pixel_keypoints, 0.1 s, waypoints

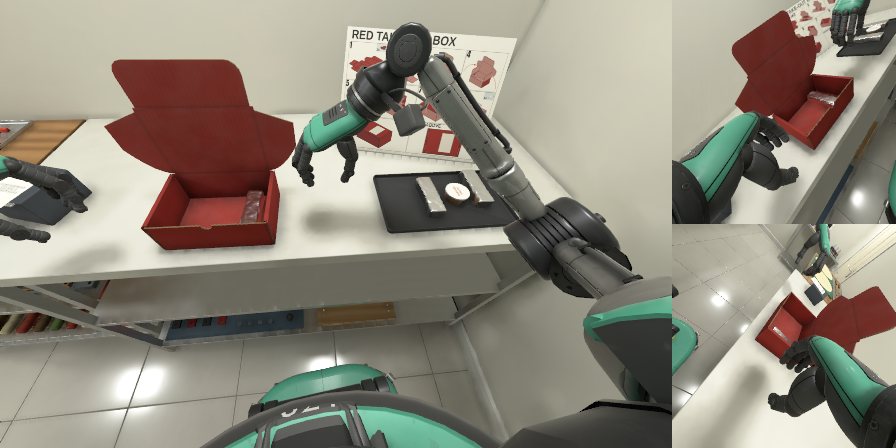R -16 -87 429, -1 53 85, -100 6 -5, 48, tips 15 15 124, 21 79 125, 4 78 126, -12 79 122, -28 81 110. L -416 -8 344, 21 58 79, -39 79 -48, 41, tips 14 -19 125, 21 -75 126, 4 -75 125, -12 -75 122, -28 -76 109. Base. Head -11 46. Camera 430, 2 -61 -79

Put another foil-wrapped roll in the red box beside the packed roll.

R537332537543420527510422526t500500500i500499500m500500500r500501500l500500500 L116391499202513502240470496t500500500i500500500m500500500r500500500l500500500 B500500500 E499500
